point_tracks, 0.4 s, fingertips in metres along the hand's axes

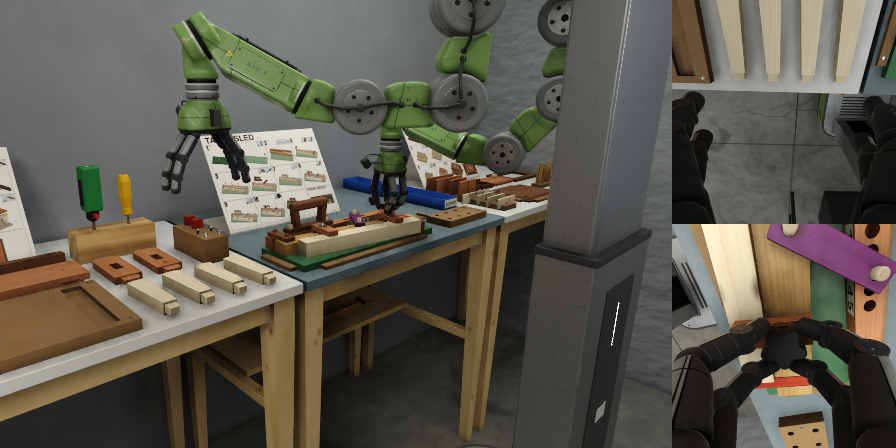R 145 -53 1438, -1 96 27, -53 -24 82, 20, tips 19 -18 145, 18 18 146, -18 11 146, -18 -11 146. L -244 -84 989, -1 96 27, 73 -18 66, 126, tips 18 74 147, 18 -74 147, -18 -74 147, -18 74 147. Base. Camera 436, 1 -96 -27
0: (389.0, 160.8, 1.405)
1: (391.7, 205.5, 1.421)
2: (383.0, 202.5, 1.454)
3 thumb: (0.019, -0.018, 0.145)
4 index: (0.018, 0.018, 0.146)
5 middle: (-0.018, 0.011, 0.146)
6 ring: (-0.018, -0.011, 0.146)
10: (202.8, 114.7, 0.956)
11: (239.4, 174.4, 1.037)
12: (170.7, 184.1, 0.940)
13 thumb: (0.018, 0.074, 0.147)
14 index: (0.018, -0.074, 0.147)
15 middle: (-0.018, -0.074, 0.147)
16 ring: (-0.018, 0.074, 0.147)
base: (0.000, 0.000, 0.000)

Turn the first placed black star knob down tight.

0: (388.9, 160.8, 1.404)
1: (392.7, 205.9, 1.416)
2: (381.9, 202.2, 1.456)
3 thumb: (0.019, -0.023, 0.146)
4 index: (0.018, 0.023, 0.145)
5 middle: (-0.018, 0.015, 0.146)
6 ring: (-0.018, -0.016, 0.145)
10: (202.8, 114.7, 0.956)
11: (239.4, 174.4, 1.037)
12: (170.8, 184.1, 0.940)
